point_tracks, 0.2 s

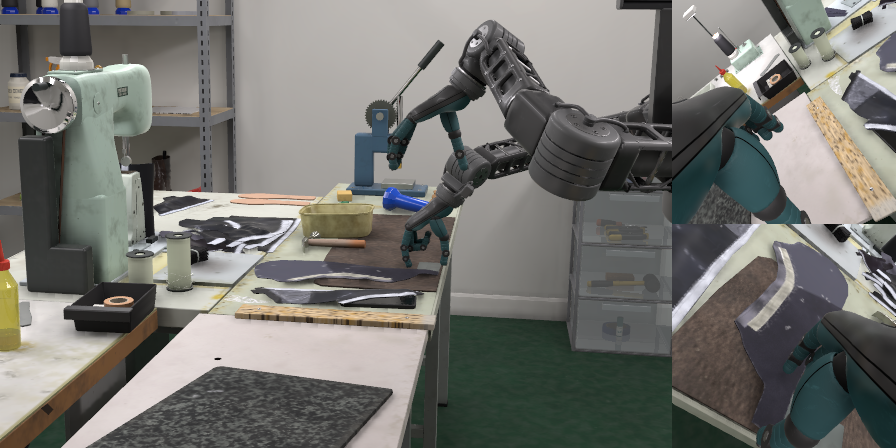R 195 79 2100, 9 98 20, -98 6 18, 40, tips 15 9 124, 15 84 125, 6 44 75, -10 40 66. L 161 -105 1667, -1 98 21, 99 4 -17, 96, tips 15 12 123, 21 -106 124, 4 -106 125, -13 -107 122. Base. Camera 560, 1 -98 -21
0: (420.6, 205.2, 2.077)
1: (438.6, 258.8, 2.095)
2: (411.0, 260.2, 2.106)
3: (0.015, 0.009, 0.124)
4: (0.015, 0.084, 0.125)
5: (0.006, 0.044, 0.075)
6: (-0.010, 0.040, 0.066)
10: (430.2, 91.4, 1.641)
11: (462.4, 162.7, 1.657)
12: (394.8, 160.6, 1.676)
13: (0.015, 0.012, 0.123)
14: (0.021, -0.106, 0.124)
15: (0.004, -0.106, 0.125)
16: (-0.013, -0.107, 0.122)
base: (0.000, 0.000, 0.000)

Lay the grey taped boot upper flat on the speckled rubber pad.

0: (420.9, 206.9, 2.080)
1: (439.0, 260.3, 2.097)
2: (411.5, 261.8, 2.108)
6: (-0.010, 0.041, 0.066)
10: (430.3, 91.4, 1.641)
11: (462.4, 162.7, 1.657)
12: (394.9, 160.6, 1.676)
